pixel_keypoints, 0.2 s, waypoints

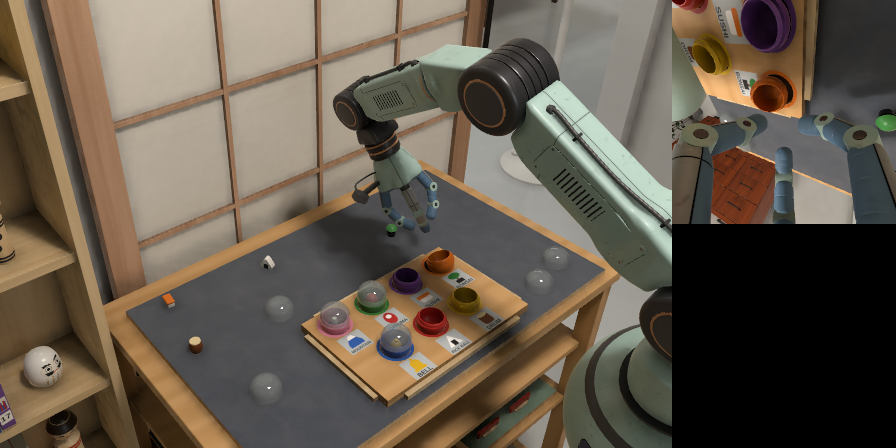R 159 -7 1306, 46 81 36, -9 -36 93, 33, tips 0 -26 146, 20 12 146, -20 12 146. Base. Camera 861, 0 -81 -58

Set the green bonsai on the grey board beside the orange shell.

R555409498586496504575479507t500501501i501501501m498501501
